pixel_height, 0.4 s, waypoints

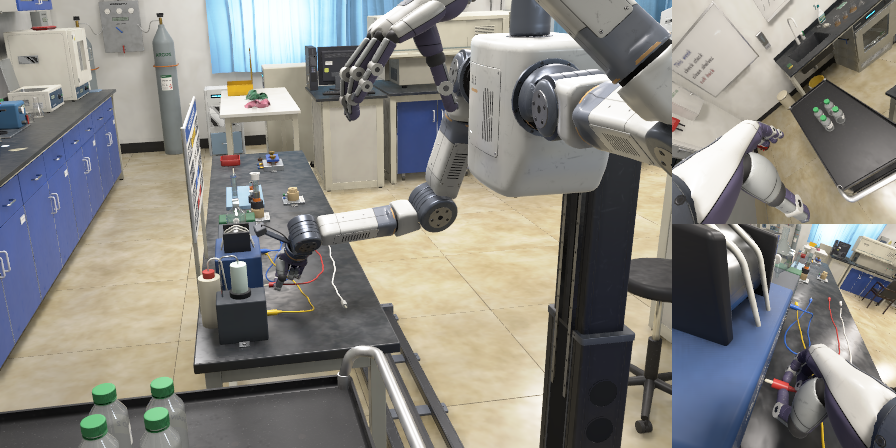R -177 694 1581, -34 94 -2, -5 0 100, 2, tips 18 34 106, 18 58 108, 7 45 64, -10 42 57, -22 41 52. L 71 120 790, 0 100 0, 99 0 13, 96, tips 15 12 123, 21 -106 124, 4 -106 125, -13 -107 122, -28 -104 102. Base. Camera 725, -1 32 95, 100 3 0

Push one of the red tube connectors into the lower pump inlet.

R271288030500501500498t500503498i500496498m500500500r500500500l501499501 L400104604 B500500500
